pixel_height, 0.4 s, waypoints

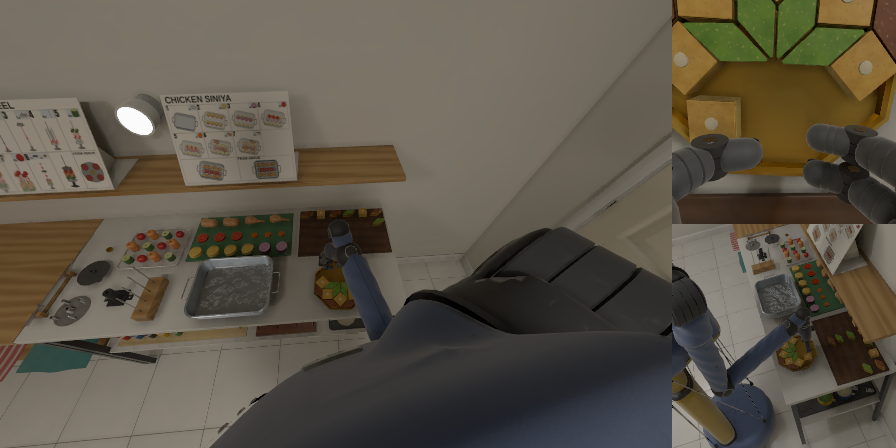R 6 897 472, -1 100 -1, -100 -1 1, 31, tips 0 -28 158, 15 26 160, -15 26 161. Base. Head -29 52. Camera 950, 0 78 62, 100 0 0

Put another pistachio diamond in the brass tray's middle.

R358240053500556499499t500501500i500500500m500500500 B500500500 E501500
